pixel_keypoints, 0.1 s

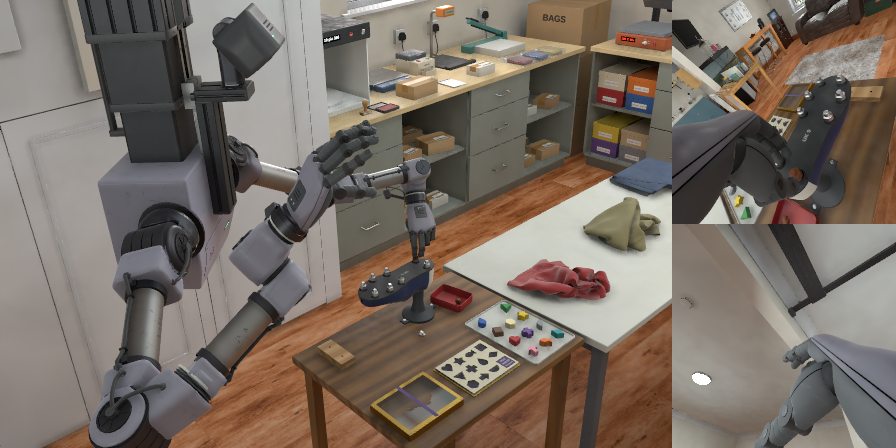R 48 -94 1050, 94 -27 19, -9 -76 -65, 96, tips 15 -12 123, 26 105 124, 5 106 125, -16 106 122, -40 102 103. L 235 77 2035, 6 89 46, -11 -45 89, 27, tips 15 -26 124, 22 -68 125, 5 -67 125, -11 -40 66, -27 -38 59. Base. Camera 1232, -7 -89 -46

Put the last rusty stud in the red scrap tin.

R456438500532451500528359500i500500500r500500500 L577484500576534499579542502t500500500i500499500m500501499r500499499l500500500 B500500500
